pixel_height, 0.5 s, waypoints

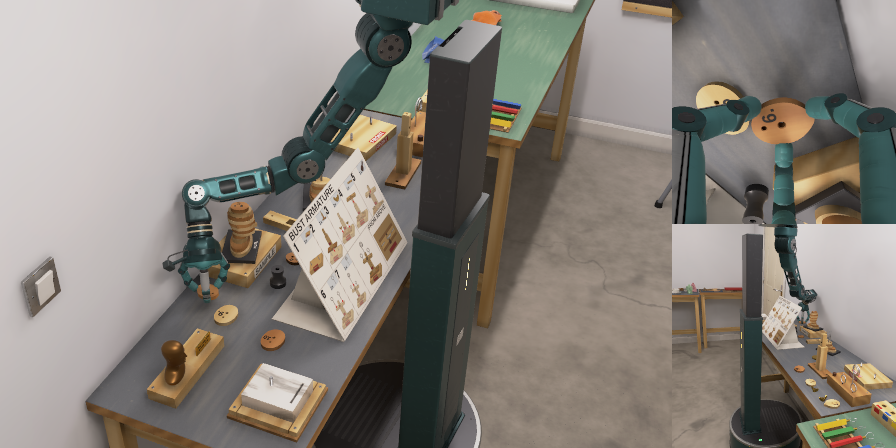R -311 1361 1615, 0 100 1, -17 -1 99, 46, tips 0 -32 152, 27 15 151, -27 16 151. Base. Camera 1409, 0 58 81, 100 0 0

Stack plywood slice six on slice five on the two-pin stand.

R195287114502449520485t500509497i489493496m512493496 B500500500
